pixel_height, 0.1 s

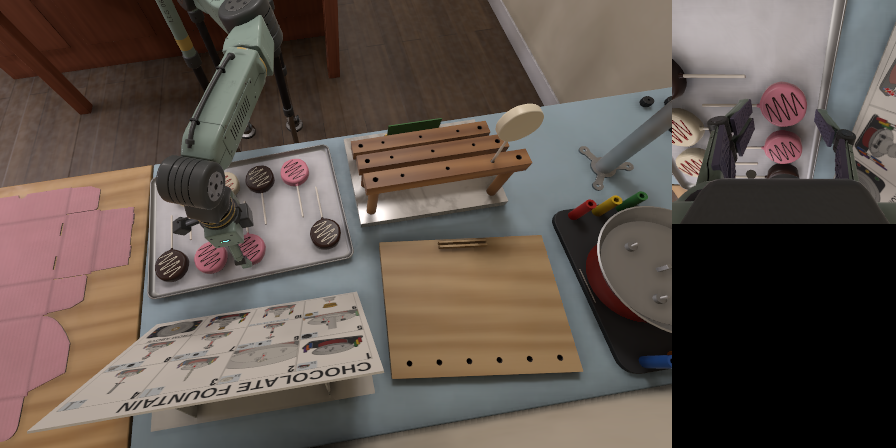R -217 636 236, 0 100 0, 20 0 -98, 79. Base. Camera 694, -3 92 40, 100 4 0

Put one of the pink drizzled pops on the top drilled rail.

R243243054 B500500500
